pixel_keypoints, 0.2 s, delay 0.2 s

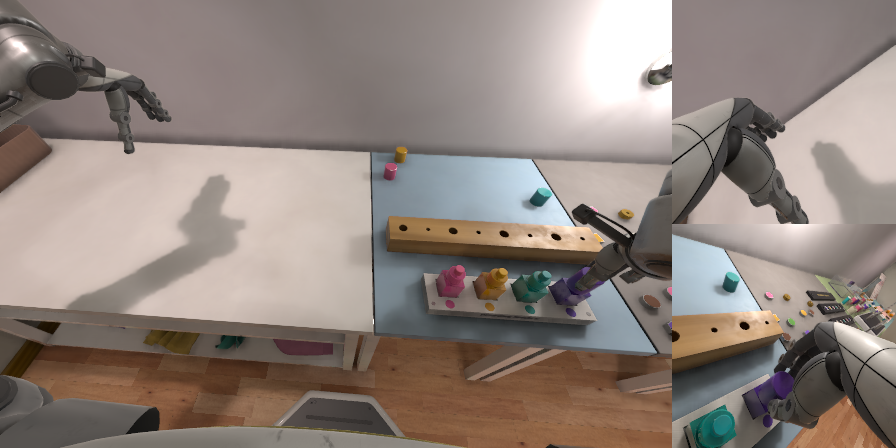R 465 97 483, 0 64 77, 88 -37 31, 31, tips 14 25 134, 26 73 135, 6 72 135, -11 46 60. L -397 -197 559, 0 64 77, -7 77 -64, 104, tips 9 10 133, 25 -112 135, 6 -113 135, -11 -113 131. Base. Camera 538, 0 -64 -77

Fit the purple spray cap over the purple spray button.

R815516490743589486764564498t499492500i500510500m501512500r500499506 L276267499296385499327337499 B500500500
